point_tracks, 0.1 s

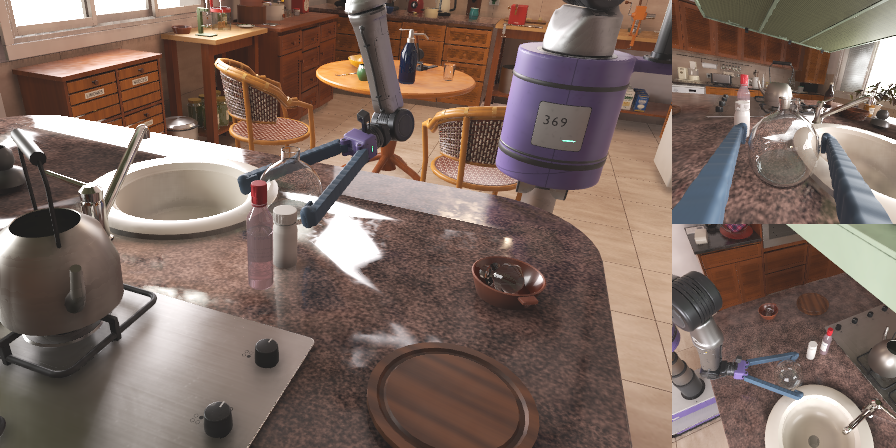R -136 -52 1147, -69 51 -52, -71 -36 60, 190. Camera 551, 5 -88 -46
0: (311.9, 174.3, 1.208)
1: (305.3, 216.1, 1.083)
2: (243.8, 184.3, 1.210)

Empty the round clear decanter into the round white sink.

0: (309.0, 176.5, 1.203)
1: (301.4, 218.7, 1.078)
2: (240.7, 186.2, 1.205)
